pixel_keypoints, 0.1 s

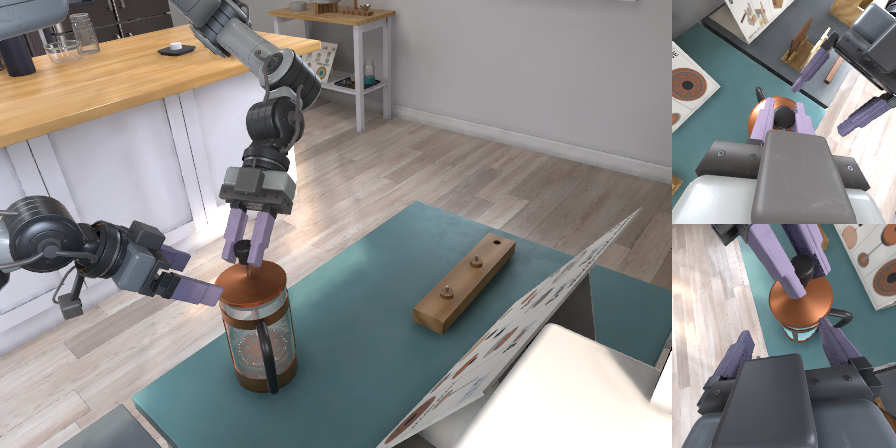R -200 75 708, 60 31 73, 62 39 -68, 94. L -130 44 700, -19 94 -27, -96 -12 25, 28. Base. Camera 636, -6 -85 -53

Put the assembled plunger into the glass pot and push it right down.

R280544501 L428443513397556511420561516 B500500500
